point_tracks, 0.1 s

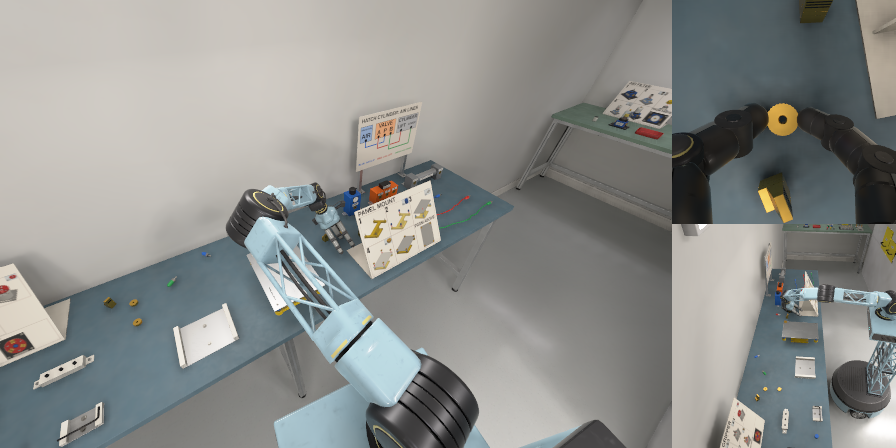R 13 37 1274, 42 57 71, 32 64 -70, 23, tips 0 -25 176, 30 114 166, 0 21 178, -30 118 163. Base. Camera 928, 0 -74 -68
0: (326.7, 216.2, 1.189)
1: (336.2, 227.9, 1.289)
2: (339.1, 233.7, 1.259)
3: (0.000, -0.025, 0.176)
4: (0.030, 0.114, 0.166)
5: (0.000, 0.021, 0.178)
6: (-0.030, 0.118, 0.163)
base: (0.000, 0.000, 0.000)

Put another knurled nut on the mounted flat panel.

0: (326.5, 212.1, 1.173)
1: (336.7, 225.3, 1.268)
2: (338.6, 229.1, 1.248)
3: (0.000, -0.021, 0.175)
4: (0.030, 0.111, 0.168)
5: (0.000, 0.016, 0.176)
